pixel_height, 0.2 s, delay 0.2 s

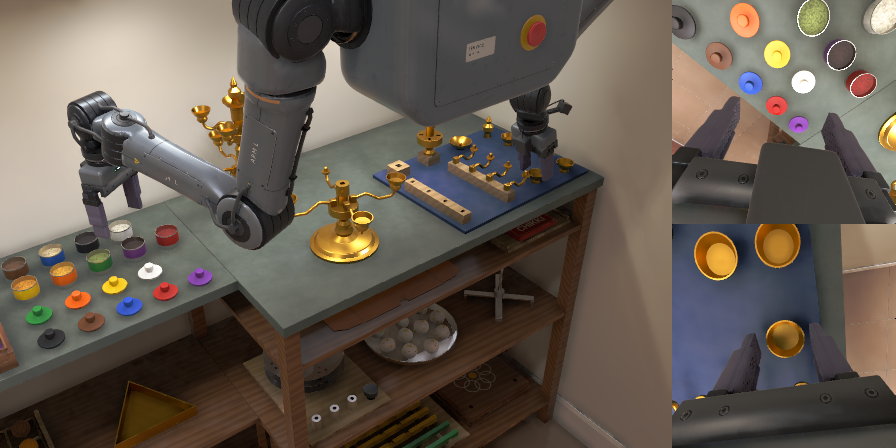R 444 853 1482, 21 97 15, 59 0 -81, 55. L -435 728 1134, 0 100 0, 36 0 93, 94. Base. Camera 898, -2 56 83, 100 3 0

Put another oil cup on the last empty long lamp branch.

R536172033500500500500 L118215170
